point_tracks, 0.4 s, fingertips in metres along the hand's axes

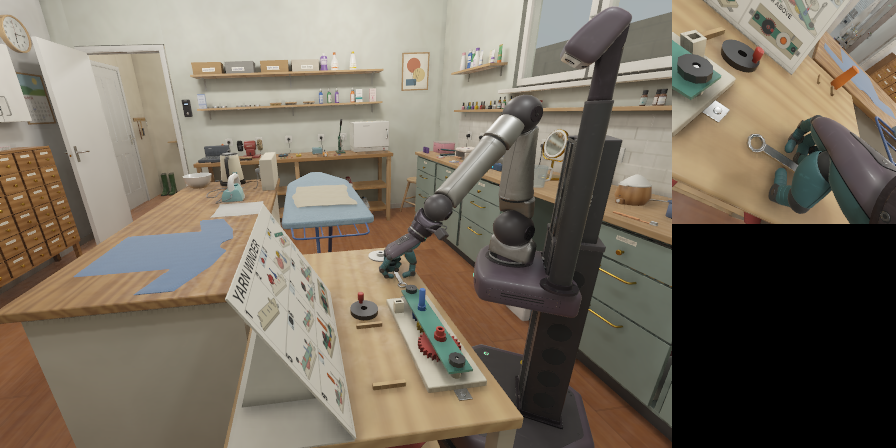R 182 162 939, 4 94 33, -100 7 -7, 13, tips 18 27 106, 17 67 107, 6 43 75, -10 40 66, -22 39 60. Base. Camera 469, -4 -94 -33
0: (397.9, 240.3, 0.899)
1: (402.2, 277.4, 0.940)
2: (391.3, 278.3, 0.938)
3 thumb: (0.018, 0.027, 0.106)
4 index: (0.017, 0.067, 0.107)
5 middle: (0.006, 0.043, 0.075)
6 ring: (-0.010, 0.040, 0.066)
7 little: (-0.022, 0.039, 0.060)
base: (0.000, 0.000, 0.000)

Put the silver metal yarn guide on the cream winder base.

0: (397.9, 240.3, 0.899)
1: (401.0, 277.5, 0.940)
2: (392.5, 278.2, 0.938)
3 thumb: (0.018, 0.032, 0.106)
4 index: (0.018, 0.061, 0.108)
7 little: (-0.021, 0.039, 0.060)
